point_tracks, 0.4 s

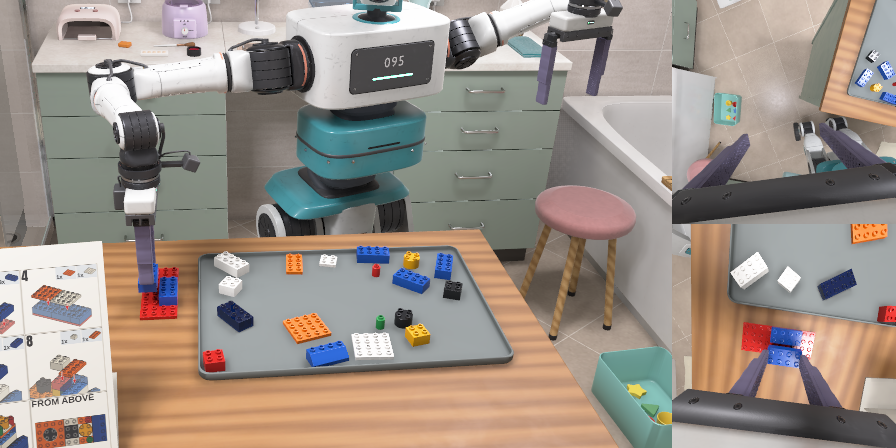R -332 76 1441, -5 88 48, 15 48 -87, 57. L 475 -268 1676, -5 88 48, -87 20 -45, 128. Base. Camera 838, 5 -88 -48
0: (141.8, 205.6, 1.383)
1: (147.4, 255.0, 1.474)
2: (145.2, 277.8, 1.407)
10: (577.9, 34.3, 1.619)
11: (539.5, 96.8, 1.643)
12: (593.1, 87.7, 1.710)
base: (0.000, 0.000, 0.000)

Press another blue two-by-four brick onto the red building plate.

0: (142.2, 210.2, 1.387)
1: (147.7, 260.5, 1.474)
2: (145.7, 280.5, 1.416)
